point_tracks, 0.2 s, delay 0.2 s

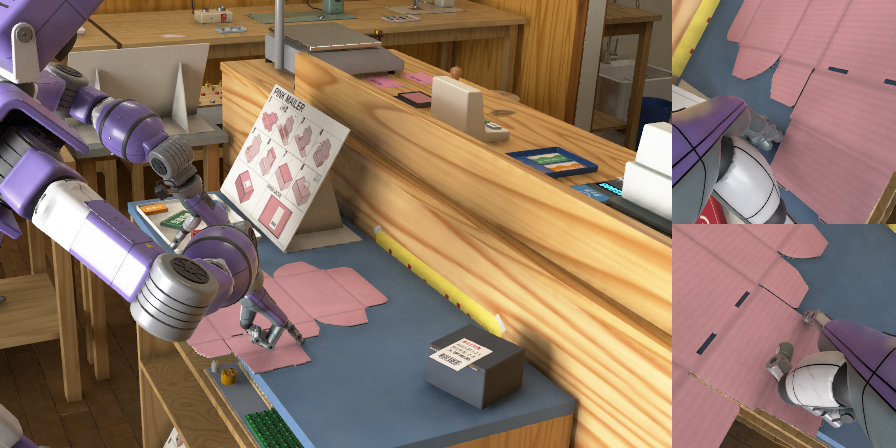R -152 225 1723, -33 92 21, 84 18 51, 0, tips 41 81 90, 31 149 89, 6 38 67, -9 35 62. L -283 59 2087, -27 81 51, -96 -25 -11, 96, tips 15 12 123, 21 -106 124, 4 -106 125, -13 -107 122. Base. Camera 1670, 3 -93 -37
0: (269.3, 290.2, 1.697)
1: (242.2, 352.2, 1.718)
2: (252.4, 353.6, 1.728)
3: (0.041, 0.081, 0.090)
4: (0.031, 0.149, 0.089)
5: (0.006, 0.038, 0.067)
6: (-0.009, 0.035, 0.062)
10: (212.3, 203.9, 2.026)
11: (173.2, 244.0, 2.081)
12: (227.1, 257.9, 2.094)
13: (0.015, 0.012, 0.123)
14: (0.021, -0.106, 0.124)
15: (0.004, -0.106, 0.125)
16: (-0.013, -0.107, 0.122)
base: (0.000, 0.000, 0.000)

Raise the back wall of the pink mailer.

0: (269.3, 290.2, 1.698)
1: (242.2, 352.1, 1.718)
2: (252.4, 353.5, 1.728)
4: (0.020, 0.134, 0.105)
10: (212.5, 204.2, 2.026)
11: (173.1, 244.2, 2.081)
12: (227.0, 258.3, 2.094)
15: (0.004, -0.105, 0.125)
